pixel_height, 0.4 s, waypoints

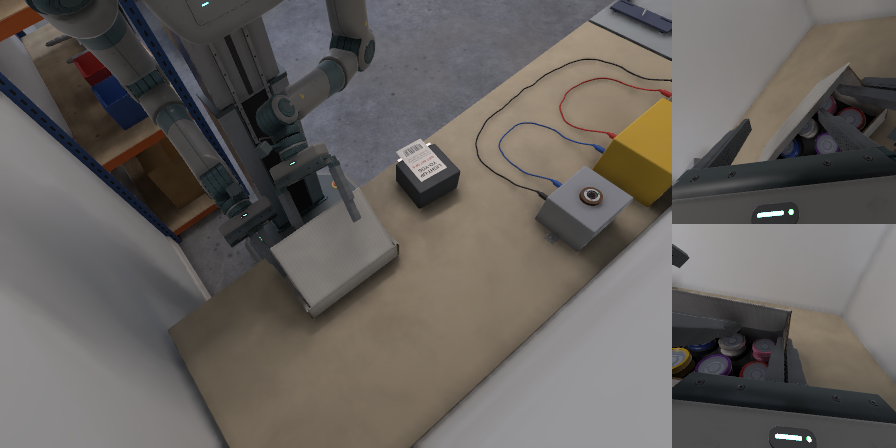R -230 814 338, 57 32 -76, -80 -2 -61, 2. L -119 746 407, 35 54 -76, -87 49 -6, 125. Base. Camera 908, -12 87 48, 99 14 0

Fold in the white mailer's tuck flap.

R284269094500499499498 L317216162513499506465 B500500500
